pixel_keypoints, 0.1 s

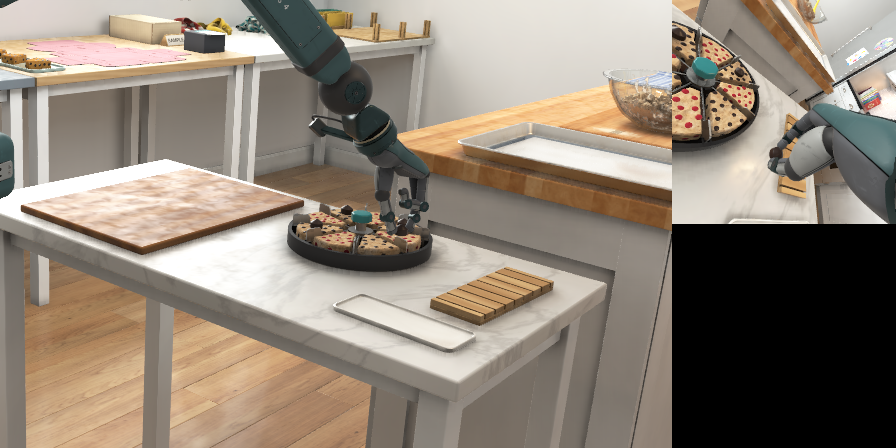R 98 1 1490, -1 98 19, 84 -9 53, 8, tips 15 30 124, 16 63 125, 6 44 68. Base. Camera 534, 8 -95 -30

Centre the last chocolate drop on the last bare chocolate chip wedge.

R550366536543482537554479536t500502499i500497499m500500500 B500500500
